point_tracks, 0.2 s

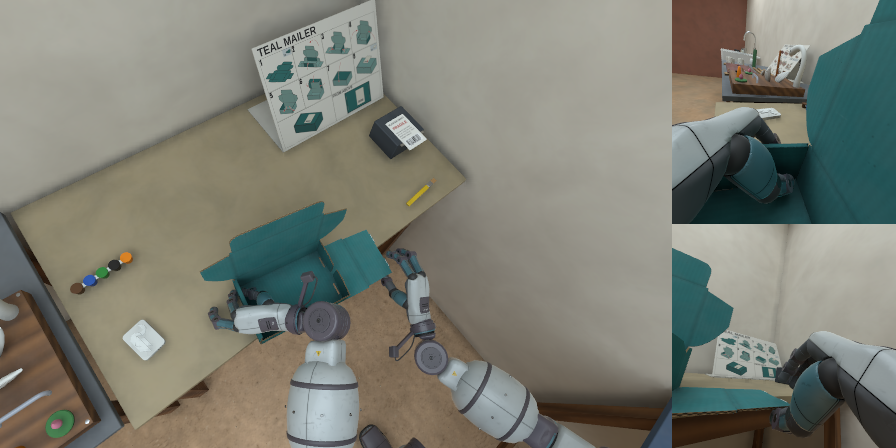R 145 114 1013, -50 -54 68, 32 -84 -43, 43, tips 21 26 153, 30 90 155, 6 90 154. L -236 177 906, -53 -25 81, 82 -37 43, 33, tips 21 -42 153, 29 -67 155, 9 -124 159. Base. Camera 950, 16 -40 -90
0: (416.7, 293.8, 0.932)
1: (383.7, 273.7, 1.027)
2: (392.7, 255.3, 1.000)
3: (0.021, 0.026, 0.153)
4: (0.030, 0.090, 0.155)
5: (0.006, 0.090, 0.154)
10: (256.3, 317.4, 0.809)
11: (248.5, 290.3, 0.918)
12: (228.4, 300.1, 0.895)
13: (0.021, -0.042, 0.153)
14: (0.029, -0.067, 0.155)
15: (0.009, -0.124, 0.159)
base: (0.000, 0.000, 0.000)

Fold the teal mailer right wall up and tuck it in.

0: (416.4, 294.0, 0.934)
1: (383.5, 273.9, 1.029)
2: (392.4, 255.5, 1.001)
5: (0.006, 0.090, 0.155)
10: (256.7, 319.7, 0.818)
11: (245.3, 292.4, 0.921)
12: (231.0, 299.4, 0.904)
13: (0.019, -0.053, 0.150)
14: (0.029, -0.053, 0.150)
15: (0.008, -0.124, 0.159)
